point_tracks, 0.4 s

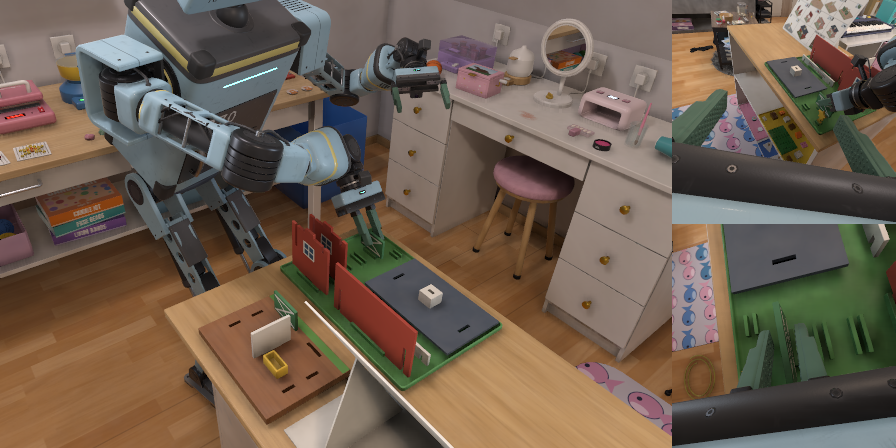R 86 32 1253, 36 93 2, -80 32 -50, 23. L 218 -297 1366, 8 80 -59, -100 8 -3, 110. Base. Camera 1551, 4 -82 -57
0: (353.8, 188.1, 1.251)
1: (379.6, 234.0, 1.264)
2: (365.1, 240.2, 1.243)
10: (414.3, 73.4, 1.437)
11: (396.4, 106.0, 1.364)
12: (448.0, 102.1, 1.368)
base: (0.000, 0.000, 0.000)

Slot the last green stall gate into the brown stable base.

0: (353.6, 188.8, 1.252)
1: (375.6, 236.3, 1.260)
2: (368.9, 239.2, 1.250)
10: (414.3, 73.5, 1.437)
11: (396.5, 106.1, 1.364)
12: (448.1, 102.1, 1.368)
